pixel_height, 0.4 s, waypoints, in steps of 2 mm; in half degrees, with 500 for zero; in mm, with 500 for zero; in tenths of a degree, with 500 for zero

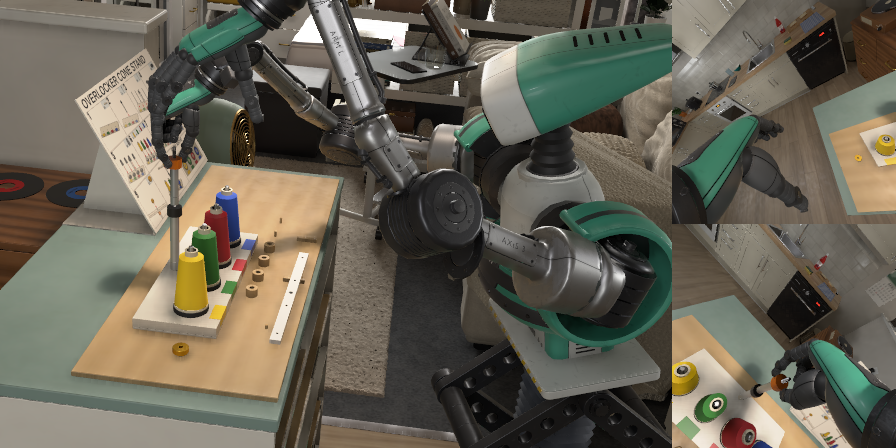R -231 524 1328, -1 100 1, -99 -1 -14, 1, tips 3 35 124, 29 57 125, 6 45 70, -10 42 62, -22 41 56. L -132 331 997, 0 100 1, 99 0 15, 96, tips 15 12 123, 21 -106 124, 4 -106 125, -13 -107 122, -28 -104 102. Base. Camera 1627, 3 43 90, 100 -8 0

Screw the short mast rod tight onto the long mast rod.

R174157551500500500499t516511497i492487494m500500499r500500500l500500500 L208111648 B500500500
